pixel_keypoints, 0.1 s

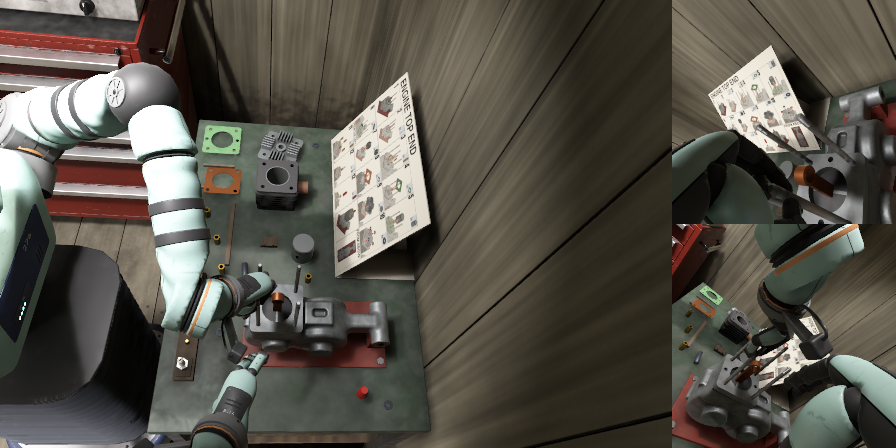R -133 239 678, -6 34 94, 37 -87 33, 81, tips 13 -10 103, 18 89 104, 3 90 105. L -133 137 812, -11 49 87, -64 63 -43, 1, tips 15 -28 91, 16 -45 92, 5 -36 62. Base. Camera 1797, 13 -51 -85

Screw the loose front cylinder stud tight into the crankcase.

R394748499391802500421698500t500500500i500500500 L419579496418625498424615496t502487494i502508494m500500497 B500500500
